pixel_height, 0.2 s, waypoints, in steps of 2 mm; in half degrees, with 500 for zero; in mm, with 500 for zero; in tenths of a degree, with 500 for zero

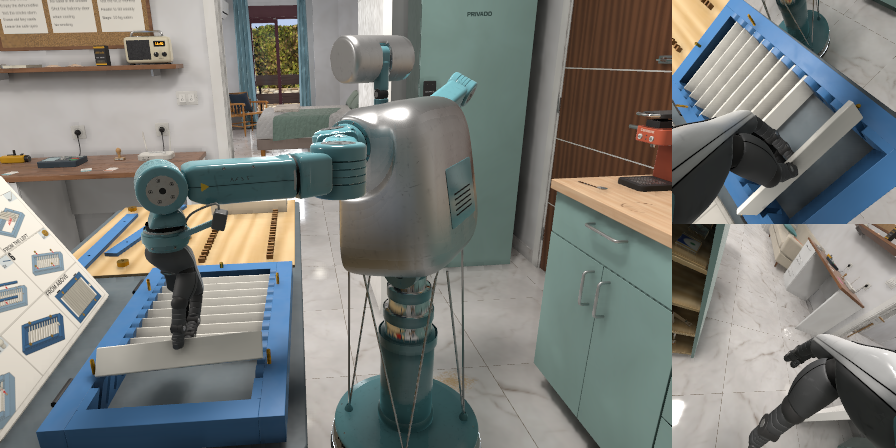R 187 545 1702, 7 100 -4, -84 8 54, 96, tips 15 -12 123, 21 106 124, 4 106 125. L -230 377 591, 1 78 -63, 4 -63 -77, 3, tips 14 -37 124, 21 -55 125, 3 -55 126. Base. Camera 1340, -1 33 94, 100 2 0

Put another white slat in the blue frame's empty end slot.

L181344479501502505497t501484494i499510497m501507497 B500500500
